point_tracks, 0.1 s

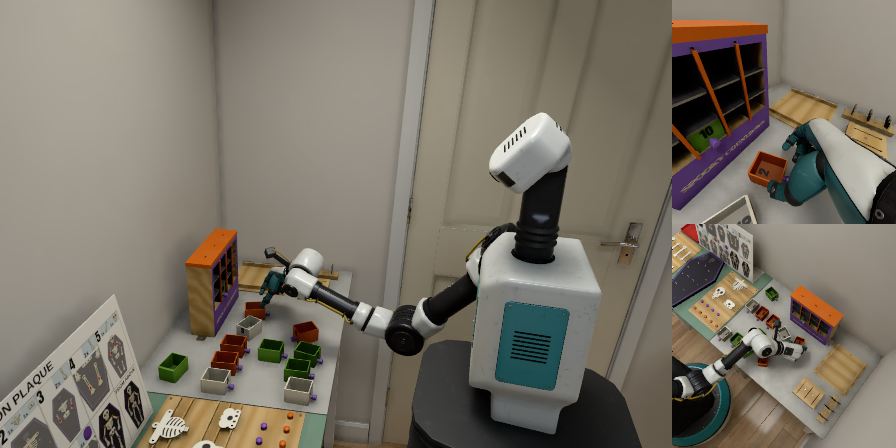R -215 215 1433, -57 79 24, -17 -39 90, 32, tips 15 14 124, 15 79 125, 6 44 74, -10 40 66, -21 39 60. Base. Camera 831, 5 -92 -39
0: (284.1, 264.8, 1.404)
1: (262.3, 300.9, 1.409)
2: (261.7, 291.4, 1.457)
3: (0.015, 0.014, 0.124)
4: (0.015, 0.079, 0.125)
5: (0.006, 0.044, 0.074)
6: (-0.010, 0.040, 0.066)
7: (-0.021, 0.039, 0.060)
base: (0.000, 0.000, 0.000)

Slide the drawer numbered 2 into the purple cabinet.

0: (284.1, 267.2, 1.408)
1: (262.2, 303.2, 1.413)
2: (261.7, 293.7, 1.460)
4: (0.015, 0.080, 0.125)
5: (0.006, 0.044, 0.075)
